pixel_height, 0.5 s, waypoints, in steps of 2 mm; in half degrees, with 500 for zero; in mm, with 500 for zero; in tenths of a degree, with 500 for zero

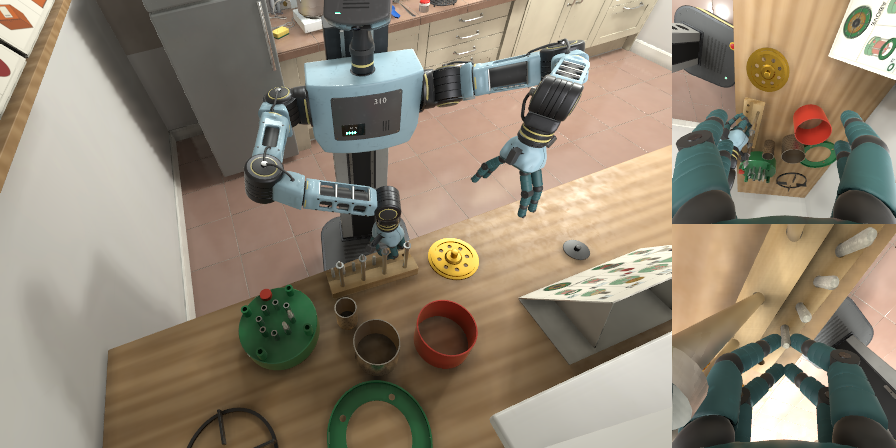R 80 867 585, 5 100 5, -77 0 64, 6, tips 18 -9 131, 19 13 132, -19 7 131, -19 -7 131. L 328 600 548, -17 98 -11, 53 0 -85, 112, tips 19 66 131, 19 -66 131, -19 -66 131, -19 66 131. Base. Camera 1650, -7 78 62, 100 9 0

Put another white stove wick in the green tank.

R386242407500500500494t500512495i500481492m500485492r500515492 L502190525500500500500 B500500500
